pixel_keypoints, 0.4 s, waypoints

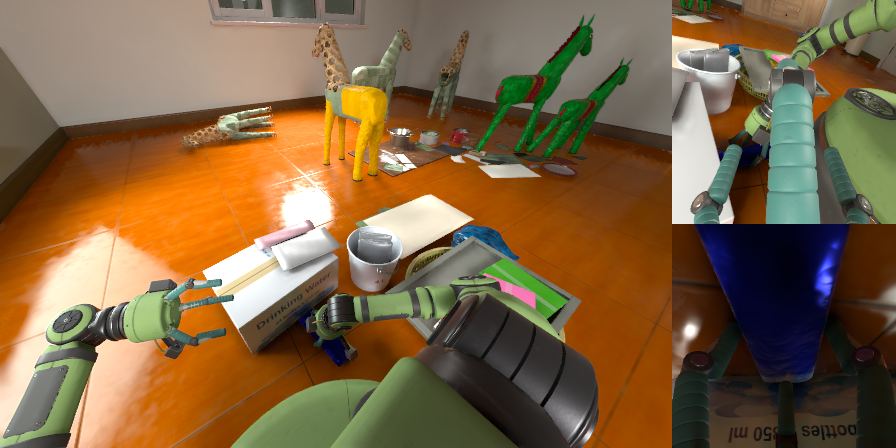R -44 320 690, -26 54 80, -32 73 -60, 74. L -217 156 442, 97 -10 22, 21 -9 -97, 90. Head -43 39. Camera 704, 0 -77 -63

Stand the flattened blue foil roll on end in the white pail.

R501620402485622398487669393 L319635500 E500500
